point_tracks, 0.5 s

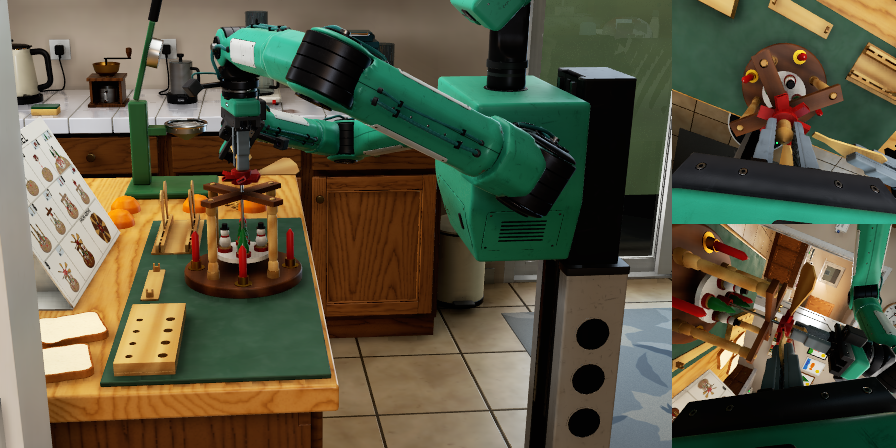R -185 -135 1774, 10 44 -89, 52 -79 -33, 2. L -174 -115 1660, -1 95 30, -34 -28 90, 20. Base. Camera 632, 1 -95 -30
0: (240.6, 132.8, 1.881)
1: (238.0, 158.7, 1.777)
2: (243.6, 149.5, 1.770)
10: (238.9, 95.6, 1.625)
11: (237.6, 158.2, 1.678)
12: (242.8, 163.0, 1.642)
base: (0.000, 0.000, 0.000)

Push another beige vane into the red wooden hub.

0: (241.1, 134.5, 1.877)
1: (238.7, 160.1, 1.773)
2: (243.7, 151.7, 1.766)
10: (239.3, 95.3, 1.625)
11: (238.6, 158.5, 1.674)
12: (242.5, 162.1, 1.647)
